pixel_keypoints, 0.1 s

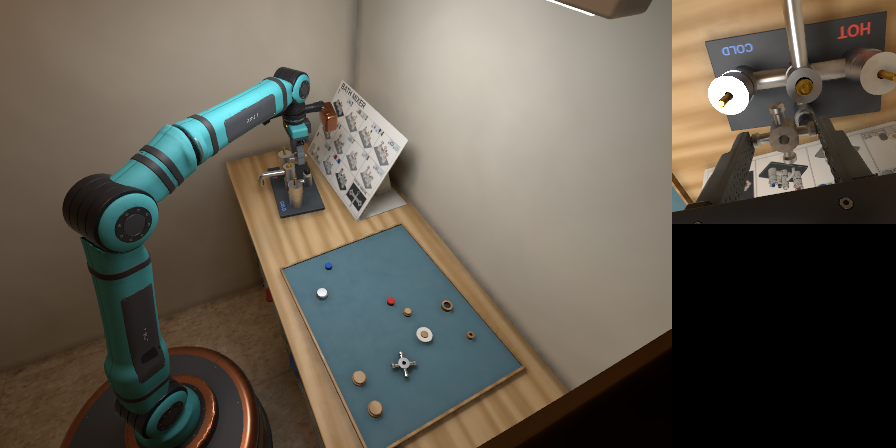R -120 -218 1119, 0 69 72, -36 -67 64, 57. Camera 825, 0 -69 -73

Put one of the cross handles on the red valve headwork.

R447326529454386531449369524
